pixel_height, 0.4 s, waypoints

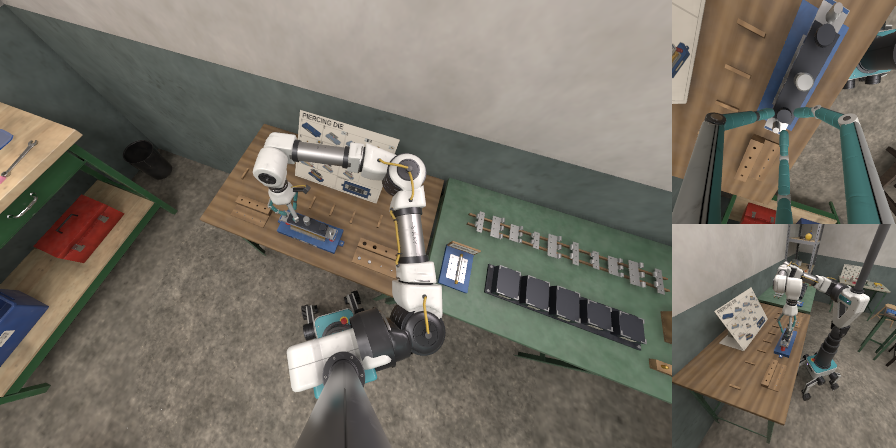R -175 790 364, 0 100 0, -44 0 -90, 35, tips 0 -24 199, 21 12 200, -20 12 199. Base. Camera 939, 0 93 37, 100 0 0

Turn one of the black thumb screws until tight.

R291214128500500500501i501500500m500500500 B500500500
